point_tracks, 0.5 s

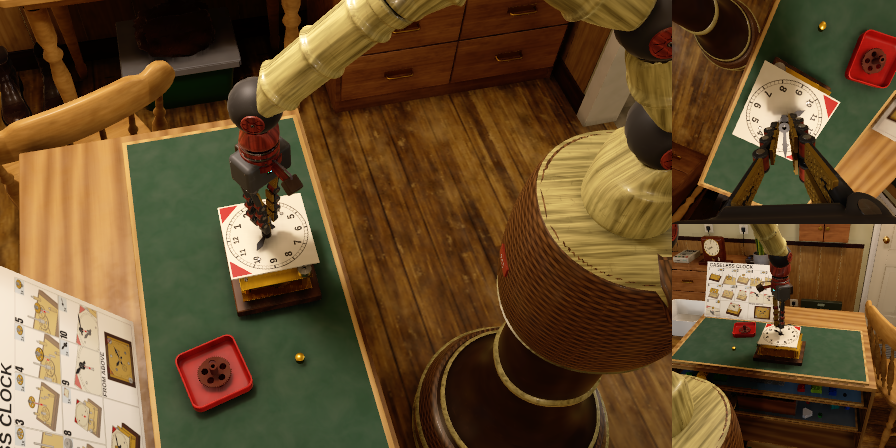R -124 -15 1282, -2 57 82, -71 56 -41, 15. Base. Camera 1220, 3 -57 -82
0: (260.9, 172.1, 1.184)
1: (272.4, 209.2, 1.290)
2: (257.4, 220.3, 1.275)
base: (0.000, 0.000, 0.000)

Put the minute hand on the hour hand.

0: (260.5, 174.9, 1.189)
1: (271.1, 212.1, 1.294)
2: (258.2, 221.9, 1.281)
